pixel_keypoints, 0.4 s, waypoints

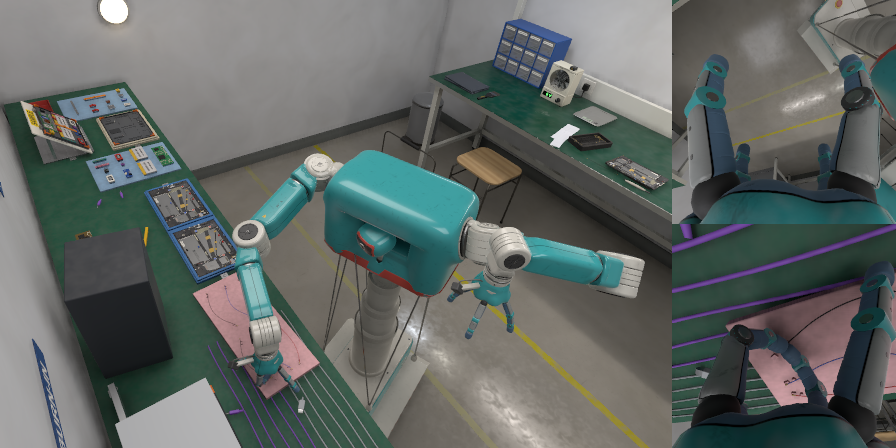R -189 424 1254, -7 74 67, 41 -59 70, 0, tips 0 -4 111, 89 0 114, 0 5 111, -90 0 114. L 338 209 1063, -7 74 67, -83 -41 37, 126, tips 0 73 123, 73 0 123, 0 -73 123, -73 0 123. Base. Camera 1181, 7 -74 -67

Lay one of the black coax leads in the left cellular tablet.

R430690499t500503497i495500504m500495497r506500504 L657581500613609500672654500 B500500500
